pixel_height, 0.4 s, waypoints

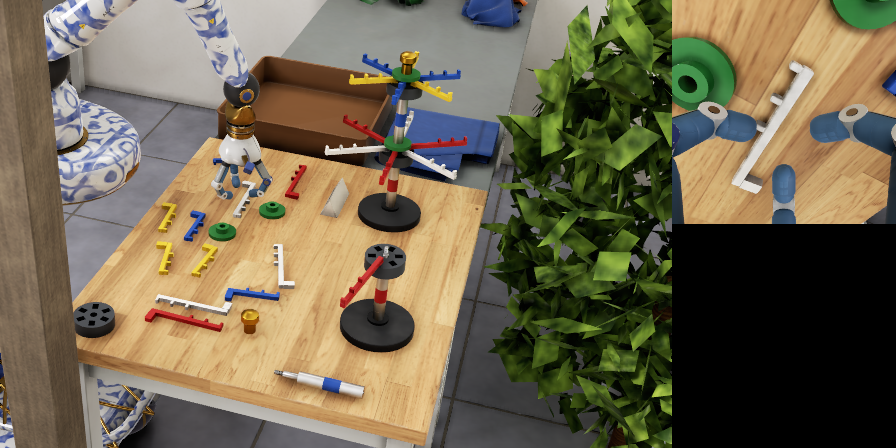R -133 1100 1779, 0 100 0, -97 0 23, 42, tips 0 -30 133, 25 14 133, -25 14 133. Base. Camera 1132, 4 55 84, 100 -7 0

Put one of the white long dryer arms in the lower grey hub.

R238204002500500500491t500504500i497498500m502498500 B499500500
